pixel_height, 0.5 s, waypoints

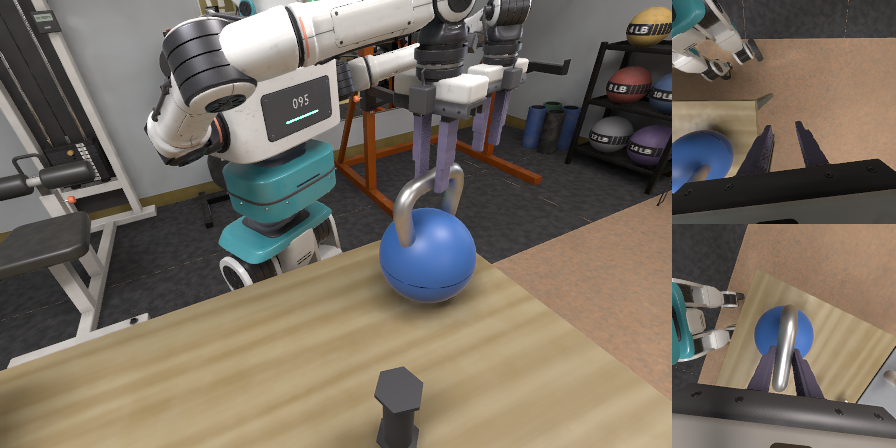R 136 273 520, 0 100 0, 64 0 -77, 30. L 315 309 753, 0 100 0, 85 0 52, 43. Base. Camera 506, -5 55 83, 100 9 0

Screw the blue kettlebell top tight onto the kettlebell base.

R430179233500543501490 L485141197 B500500500
